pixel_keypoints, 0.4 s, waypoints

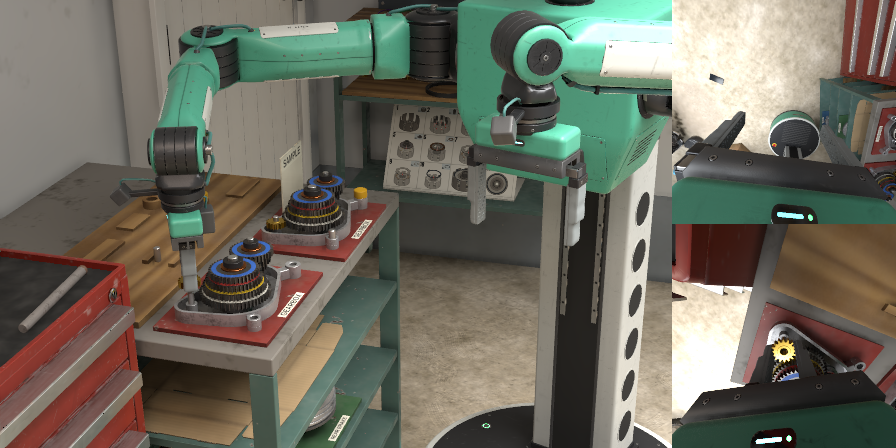R -226 83 1727, 3 91 40, -20 -39 90, 29. L 219 -2 1306, 3 91 40, -81 -21 55, 110. Base. Camera 836, -3 -92 -40

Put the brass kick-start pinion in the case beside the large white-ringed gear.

R347476501354586509353577493 L690351500638480500738514500 B500500500
